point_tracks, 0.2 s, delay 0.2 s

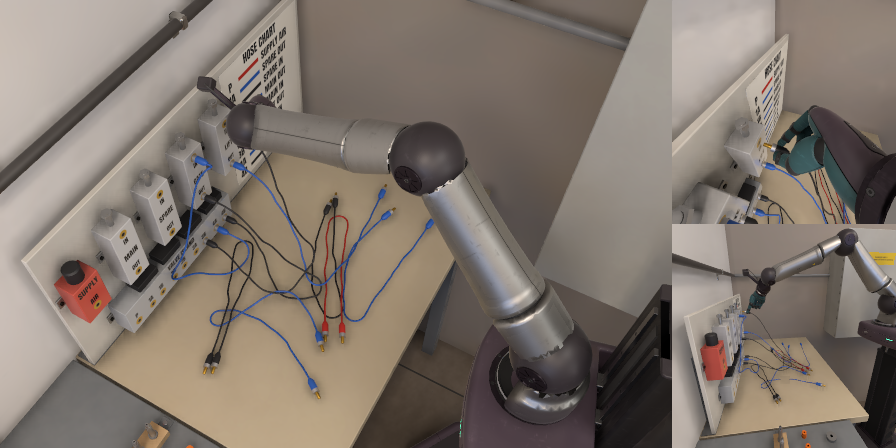R -186 -189 1346, -44 29 85, 51 -69 51, 3, tips 15 33 125, 16 56 126, 7 44 64, -10 43 57, -22 41 52. Base. Camera 1280, 0 -59 -80
0: (262.1, 100.3, 1.245)
1: (237.5, 131.1, 1.340)
2: (244.1, 124.0, 1.352)
3: (0.015, 0.033, 0.125)
4: (0.016, 0.056, 0.126)
5: (0.007, 0.044, 0.064)
6: (-0.010, 0.043, 0.057)
7: (-0.022, 0.041, 0.052)
base: (0.000, 0.000, 0.000)

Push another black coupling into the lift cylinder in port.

0: (249.6, 91.5, 1.243)
1: (235.0, 128.7, 1.343)
2: (241.1, 122.5, 1.353)
3: (0.016, 0.042, 0.122)
4: (0.017, 0.047, 0.123)
7: (-0.021, 0.042, 0.051)
